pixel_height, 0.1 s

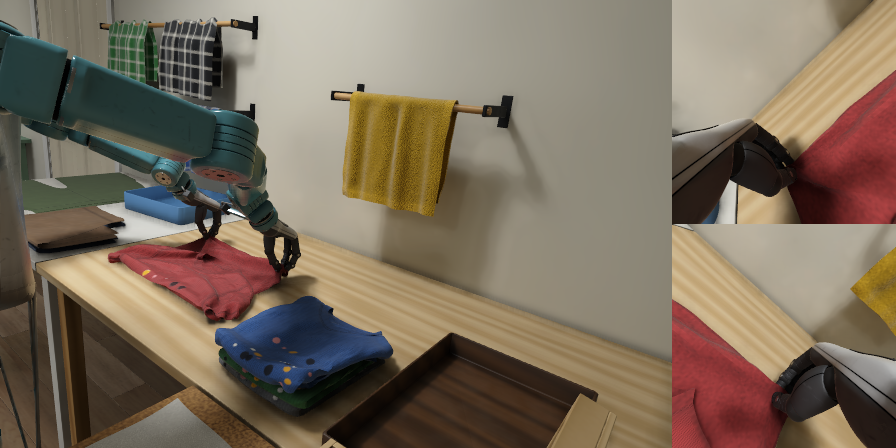R -101 426 1039, 1 100 1, 72 -2 70, 1, tips 16 43 122, 21 58 124, 4 59 124. L -326 428 1238, 1 100 1, -63 2 -78, 0, tips 16 -42 122, 21 -57 125, 4 -58 124. Base. Camera 462, 2 28 96, 100 -8 0

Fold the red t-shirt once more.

R279259054501499499499t500508497i500492498m500498499 L207228052501500499500t500489496i500508497m500504498 B500500500
